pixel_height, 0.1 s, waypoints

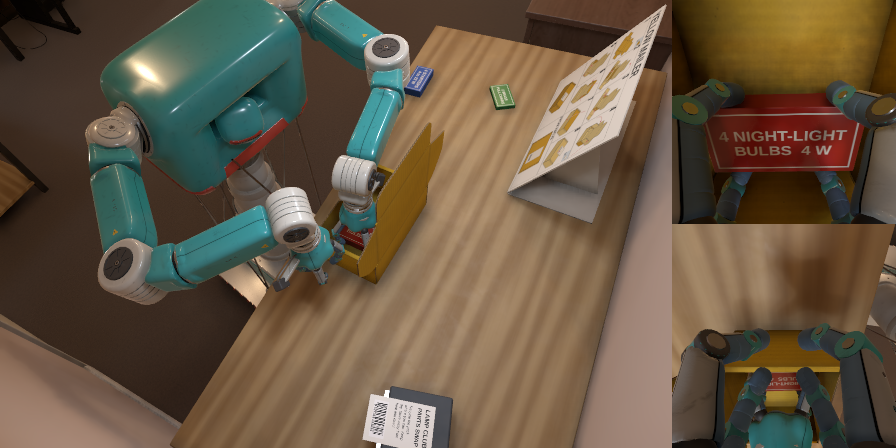R -124 803 432, 8 99 13, -22 -11 97, 34, tips 0 -24 123, 23 0 123, 0 23 123, -24 0 123. L -44 899 549, 0 100 0, 97 0 22, 82, tips 0 49 123, 46 0 123, 0 -47 123, -45 0 123. Base. Camera 939, -10 83 54, 99 12 0

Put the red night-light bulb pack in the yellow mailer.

R320262135500500500500t500500500i500500500m500500500r500500500 L362239020500500500485t500492499i487500498m500513499r512500498 B499500500
